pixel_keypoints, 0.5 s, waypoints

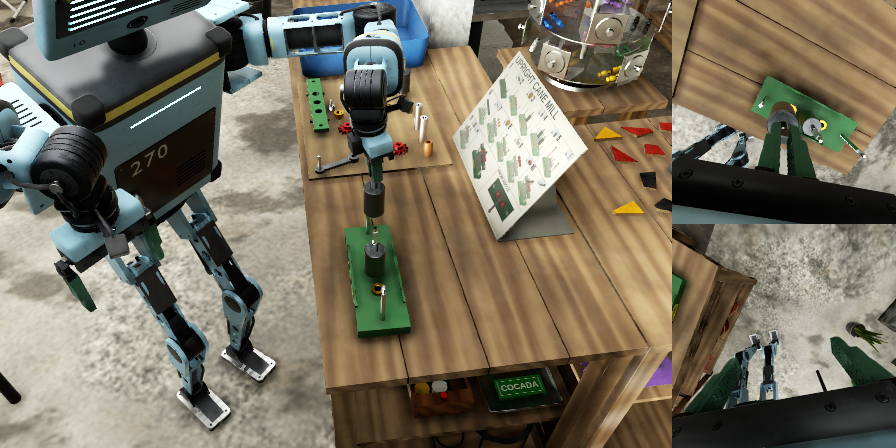R -309 75 822, 4 70 71, -63 57 -53, 110. L 82 -104 1171, 14 67 73, 33 66 -67, 9. Base. Camera 1012, -4 -71 -71

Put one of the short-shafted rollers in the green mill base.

R259487500323535500250617500 L531414525538482526535472520 B500500500
